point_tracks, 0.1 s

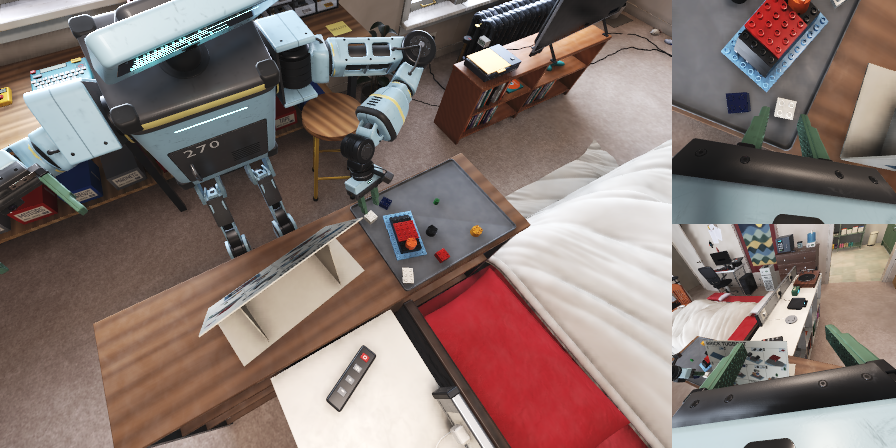R -431 15 453, 75 66 3, -59 69 -42, 110. L 107 -58 982, 24 70 68, -75 57 -33, 40. Base. Camera 896, 1 -48 -87
0: (-28.0, 178.3, 0.449)
1: (79.1, 203.6, 0.480)
2: (-9.8, 267.1, 0.426)
10: (362.3, 173.9, 0.901)
11: (362.2, 210.0, 0.972)
12: (375.8, 199.4, 0.992)
base: (0.000, 0.000, 0.000)

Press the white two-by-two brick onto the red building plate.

0: (-28.2, 178.0, 0.449)
1: (78.9, 203.3, 0.480)
2: (-10.0, 266.8, 0.426)
10: (361.3, 174.0, 0.906)
11: (361.3, 209.8, 0.978)
12: (374.8, 199.3, 0.997)
